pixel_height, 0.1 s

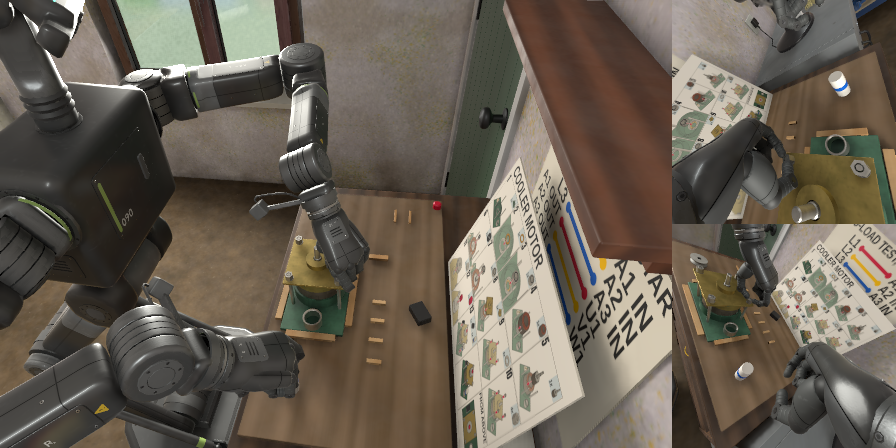R -112 580 275, -1 100 0, 89 1 45, 9, tips 17 30 106, 18 65 108, 6 43 74, -10 40 66, -21 39 59. L -9 640 497, 11 99 6, -45 0 89, 2, tips 21 -34 107, 18 -58 109, 7 -45 62, -10 -42 56, -22 -42 51. Base. Camera 744, -2 70 71, 100 3 0

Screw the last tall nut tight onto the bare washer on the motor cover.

R269380164500500500501t500500500i501501500m500500500r500500500l500500500 L341280103500501500498t499487492i504515489m500501500r500499500l500500500 B500500500
